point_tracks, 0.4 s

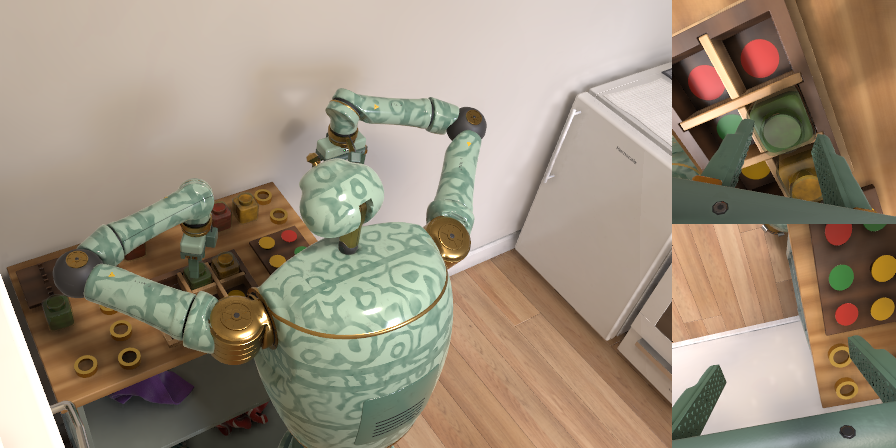R 3 -113 1763, -9 70 71, -85 32 -43, 110. L -321 90 1671, -11 69 72, 8 -71 70, 53. Base. Camera 2238, 10 -70 -71
0: (341.0, 138.1, 1.678)
1: (358.2, 169.0, 1.791)
2: (313.2, 184.4, 1.735)
10: (195.1, 226.4, 1.585)
11: (199.8, 250.3, 1.697)
12: (192.9, 273.9, 1.646)
base: (0.000, 0.000, 0.000)

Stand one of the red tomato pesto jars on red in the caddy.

0: (341.2, 138.1, 1.678)
1: (358.4, 169.0, 1.790)
2: (313.3, 184.3, 1.735)
10: (201.3, 191.6, 1.603)
11: (205.7, 217.5, 1.715)
12: (198.8, 240.7, 1.661)
